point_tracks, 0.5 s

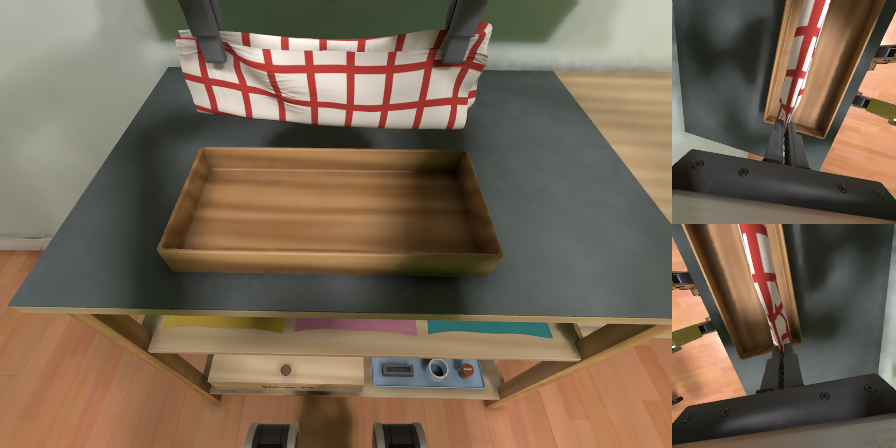R 114 -173 317, 0 47 88, 1 -88 47, 3. L -118 -175 319, 1 47 88, -1 88 -47, 4. Base. Head 0 52. Camera 1182, 0 -61 -79
0: (511.2, -133.0, 0.211)
1: (454.6, 51.6, 0.312)
2: (450.8, 36.5, 0.323)
10: (151.7, -132.2, 0.213)
11: (211.0, 51.5, 0.314)
12: (215.6, 36.1, 0.325)
base: (0.000, 0.000, 0.000)
head: (0.000, 0.909)

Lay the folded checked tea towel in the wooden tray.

0: (465.9, -13.2, 0.277)
1: (431.5, 106.8, 0.378)
2: (429.4, 92.4, 0.389)
10: (193.2, -14.3, 0.281)
11: (231.3, 105.1, 0.382)
12: (234.8, 90.6, 0.393)
